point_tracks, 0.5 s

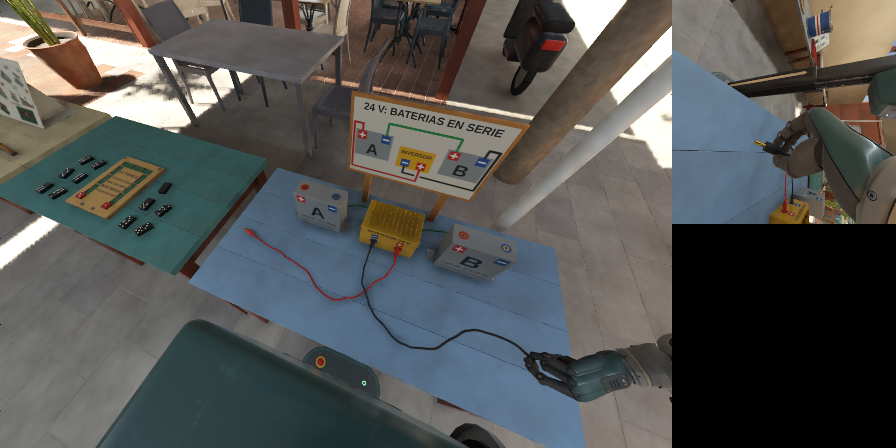R 456 317 513, -40 8 91, -76 53 -38, 8, tips 15 32 125, 25 56 126, 6 56 125, -10 42 56, -22 42 51. Base. Head 22 57. Camera 1521, 0 -55 -83
0: (614.1, 393.1, 0.404)
1: (536.3, 356.5, 0.519)
2: (531.1, 366.0, 0.508)
3: (0.015, 0.032, 0.125)
4: (0.025, 0.056, 0.126)
5: (0.006, 0.056, 0.125)
6: (-0.010, 0.042, 0.056)
7: (-0.022, 0.042, 0.051)
base: (0.000, 0.000, 0.000)
head: (0.385, 0.987)

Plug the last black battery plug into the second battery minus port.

0: (610.2, 384.2, 0.399)
1: (542.6, 329.8, 0.510)
2: (535.4, 332.5, 0.507)
3: (0.018, 0.055, 0.117)
4: (0.022, 0.044, 0.121)
5: (0.005, 0.046, 0.121)
7: (-0.021, 0.041, 0.052)
